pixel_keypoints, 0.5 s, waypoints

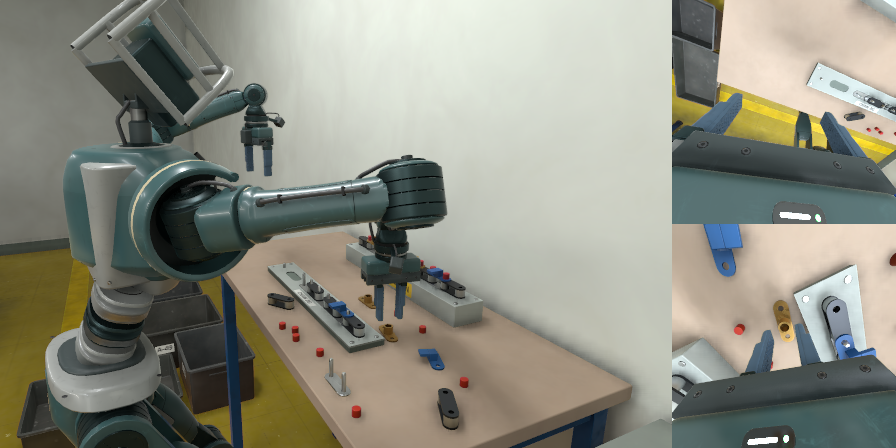R 109 183 983, 0 97 25, -97 6 -22, 31. L -224 -158 1385, 0 97 24, 56 20 -80, 110. Base. Camera 1316, 0 -97 -25

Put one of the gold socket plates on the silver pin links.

R552559503561640502541643503 L421355500 B500500500
